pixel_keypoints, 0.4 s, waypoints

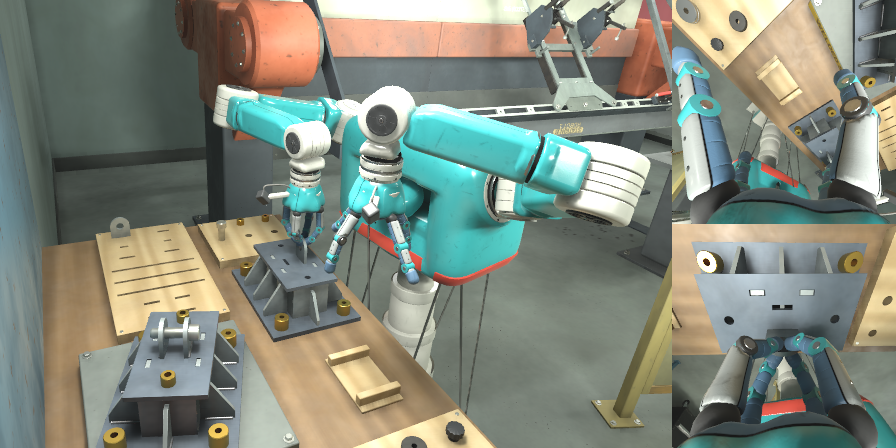R -71 31 1096, -8 89 45, 31 -41 86, 8, tips 0 -10 122, 10 0 122, 0 11 122, -11 0 122. L 51 47 791, -8 90 43, -82 18 -54, 126, tips 0 71 123, 95 0 110, 0 -72 123, -90 0 114. Base. Camera 616, 7 -90 -43

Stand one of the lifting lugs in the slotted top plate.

R468441500462526497469515503t500497500i503500500m500504500r497500500 L542434500t500501500i502500498m500499501r496500496 B500500500
